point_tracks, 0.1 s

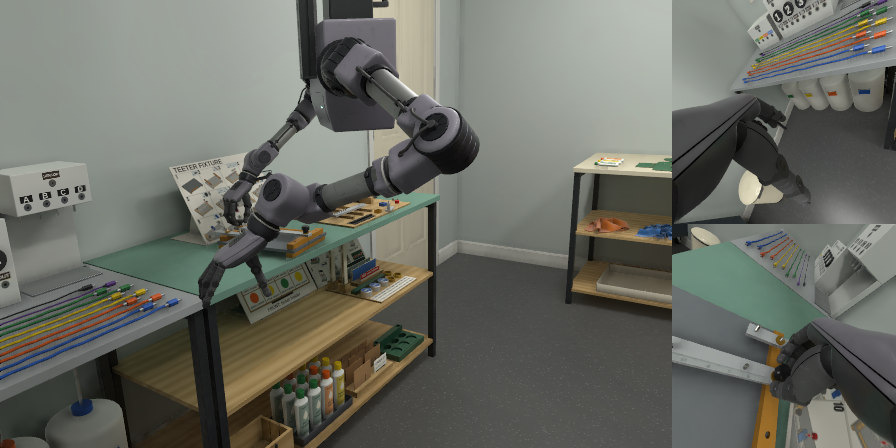R -334 -11 1906, 4 96 27, -68 22 -70, 28, tips 15 25 124, 22 68 125, 5 68 125, -11 40 66, -27 38 59. L -196 140 1090, 4 97 26, 98 -9 16, 96, tips 15 12 123, 26 -105 124, 5 -106 125, -16 -106 122, -40 -102 103. Base. Camera 541, -4 -97 -26
0: (235.8, 185.9, 1.874)
1: (244.4, 218.3, 1.922)
2: (233.4, 221.3, 1.889)
3: (0.015, 0.025, 0.124)
4: (0.022, 0.068, 0.125)
5: (0.005, 0.068, 0.125)
6: (-0.011, 0.040, 0.066)
7: (-0.027, 0.038, 0.059)
10: (230.8, 235.5, 1.059)
11: (265.6, 290.3, 1.099)
12: (206.5, 296.4, 1.081)
13: (0.015, 0.012, 0.123)
14: (0.026, -0.105, 0.124)
15: (0.005, -0.106, 0.125)
16: (-0.016, -0.106, 0.122)
17: (-0.040, -0.102, 0.103)
base: (0.000, 0.000, 0.000)

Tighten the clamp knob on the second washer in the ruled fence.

0: (235.8, 185.7, 1.874)
1: (243.4, 217.8, 1.927)
2: (234.8, 221.3, 1.886)
6: (-0.012, 0.040, 0.065)
7: (-0.027, 0.038, 0.060)
10: (230.8, 235.3, 1.059)
11: (265.6, 290.2, 1.099)
12: (206.5, 296.3, 1.081)
